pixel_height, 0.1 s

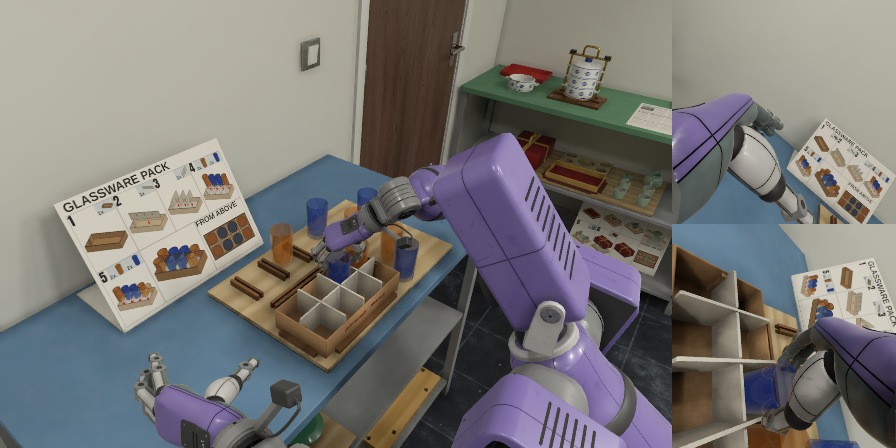R 26 703 888, -8 93 37, -98 0 -21, 57, tips 15 10 124, 24 81 125, 6 82 126, -10 42 56. L -149 497 416, -7 33 94, 100 5 6, 96, tips 15 12 123, 21 -106 124, 4 -106 125, -13 -107 122. Base. Camera 815, 2 56 83, 100 -3 0

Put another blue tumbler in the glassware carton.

R337260112500500500514t500493500i500508500m500508500r500499506 B500500500
